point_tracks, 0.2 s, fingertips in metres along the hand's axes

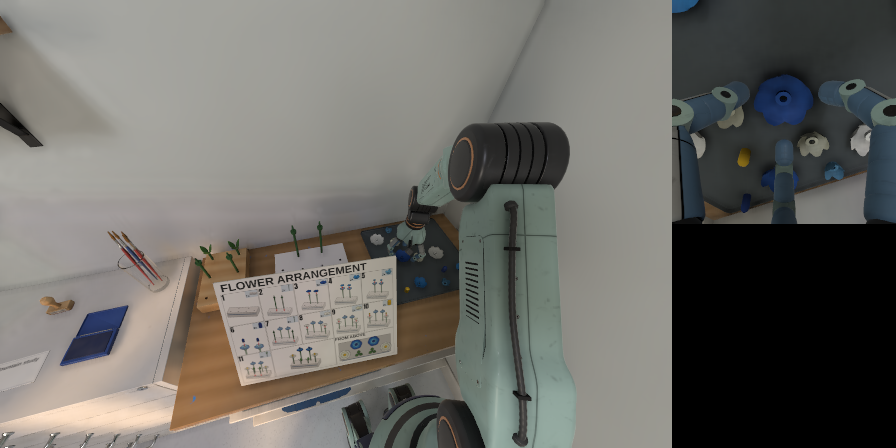R 250 102 824, 0 69 73, -67 -54 51, 65, tips 0 -40 147, 35 20 146, -35 20 146. Base. Camera 1509, 0 -69 -72
0: (411.1, 228.9, 0.737)
1: (412.6, 257.8, 0.803)
2: (393.6, 243.9, 0.846)
3 thumb: (0.000, -0.040, 0.147)
4 index: (0.035, 0.020, 0.146)
5 middle: (-0.035, 0.020, 0.146)
base: (0.000, 0.000, 0.000)

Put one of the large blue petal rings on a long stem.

0: (410.1, 232.1, 0.750)
1: (411.7, 260.3, 0.816)
2: (393.0, 246.5, 0.859)
5 middle: (-0.034, 0.020, 0.146)
